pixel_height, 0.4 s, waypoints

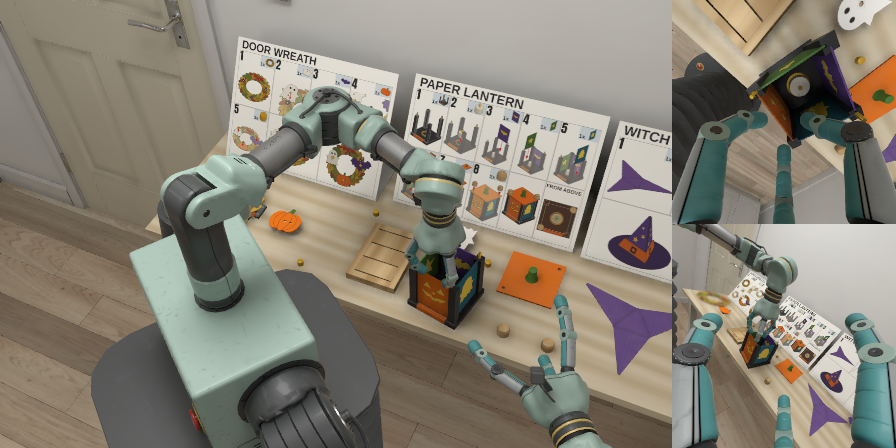R 207 1000 645, -21 7 98, 98 8 20, 142, tips 0 -82 147, 71 41 147, -71 41 147. L 102 1168 919, 1 100 -1, 65 0 76, 44, tips 0 30 147, 26 -15 147, -26 -15 147. Base. Camera 1312, -6 74 67, 100 8 0

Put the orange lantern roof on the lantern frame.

R526338311500500500500 L499238174520549494501t500500500i500500500m500500500 B500500500
